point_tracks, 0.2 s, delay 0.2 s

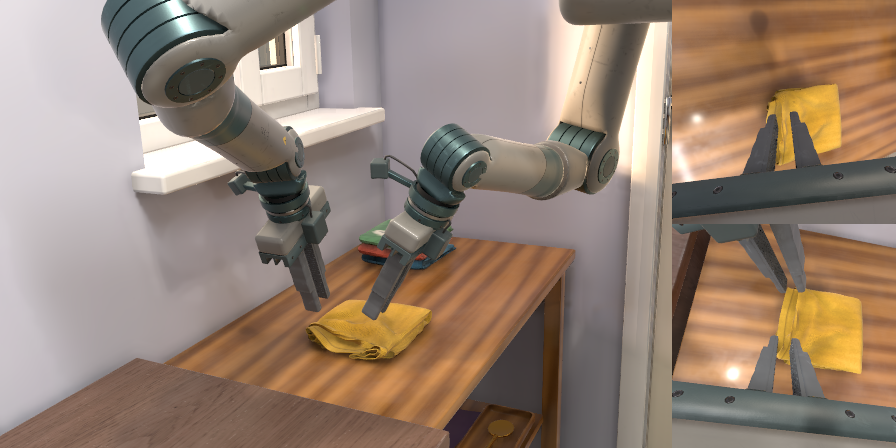R 59 119 1110, -37 79 49, 49 -28 83, 18. L -30 111 1157, 21 78 58, 43 -61 67, 19. Base. Camera 1285, -5 -96 -27
0: (409.9, 240.3, 1.051)
1: (369.8, 309.3, 1.094)
2: (381.4, 299.7, 1.125)
10: (296.4, 234.7, 1.087)
11: (321.1, 287.2, 1.170)
12: (309.6, 304.5, 1.144)
base: (0.000, 0.000, 0.000)

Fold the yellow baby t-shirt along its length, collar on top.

0: (424.6, 229.9, 1.092)
1: (382.4, 297.1, 1.129)
2: (394.4, 288.3, 1.164)
10: (321.2, 217.9, 1.132)
11: (337.7, 276.3, 1.207)
12: (325.0, 291.5, 1.176)
